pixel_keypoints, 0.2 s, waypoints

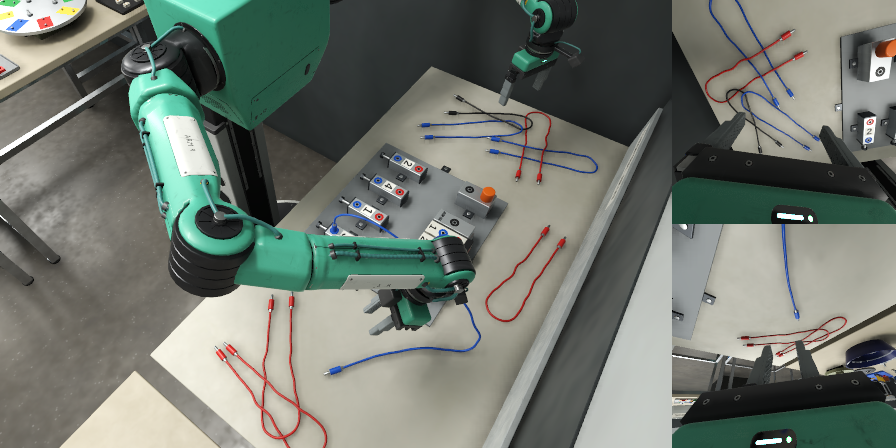R 72 183 846, -52 57 64, 21 81 -55, 34. L 477 -340 1140, 0 57 82, -86 42 -29, 110. Base. Camera 956, -1 -57 -82

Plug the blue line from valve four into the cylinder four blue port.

R578626561528650534536688535 L700241500664315500701290500 B500500500
